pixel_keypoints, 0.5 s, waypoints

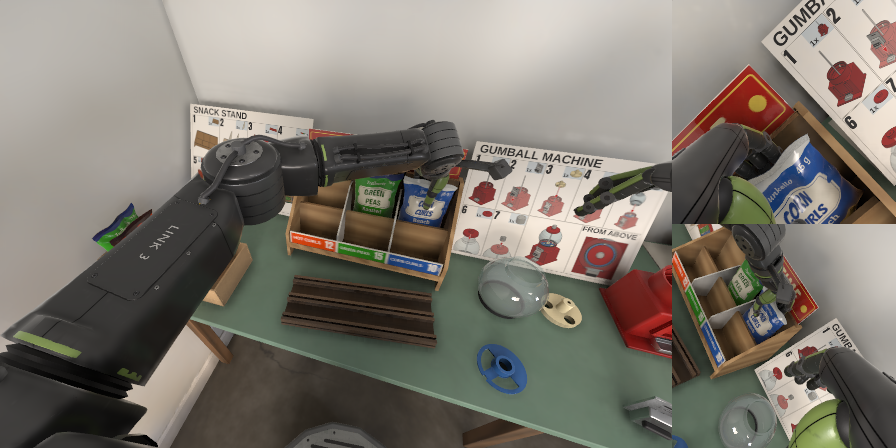R 373 17 328, -1 70 71, -31 -68 67, 96, tips 15 -12 123, 21 106 124, 4 106 125, -13 107 122, -28 104 102. L 224 -65 617, 3 64 77, -42 71 -57, 43, tips 15 -17 123, 21 -78 124, 4 -71 124, -13 -73 122, -27 -74 109. Base. Head 9 45. Camera 582, 0 -71 -71

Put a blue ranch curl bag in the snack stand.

R877391510844572508747474506 L613362435595446447599423443t500496501i500505501m499489503r500500500l500499499 B500500500
